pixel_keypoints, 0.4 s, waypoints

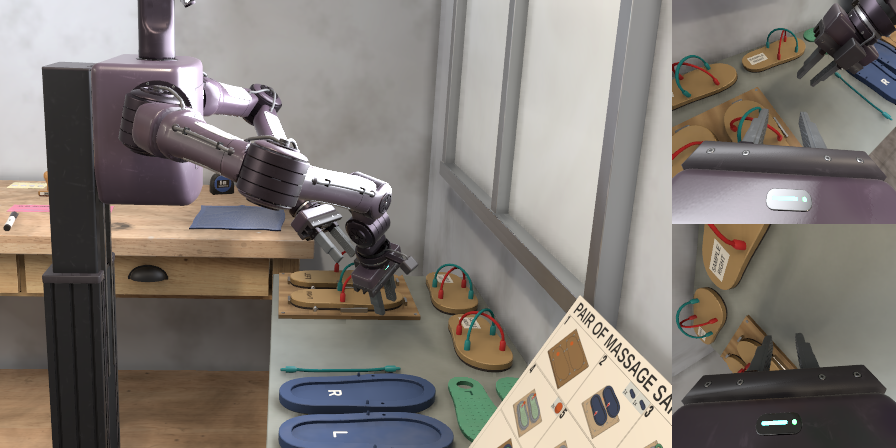R 100 159 1634, 19 75 63, -58 61 -55, 32. L 17 63 1741, 63 73 -27, -57 19 -80, 44. Base. Camera 657, 4 -96 -26

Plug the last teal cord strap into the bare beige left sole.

R522570472551619467544648462 L456495454485563455501551457 B500500500
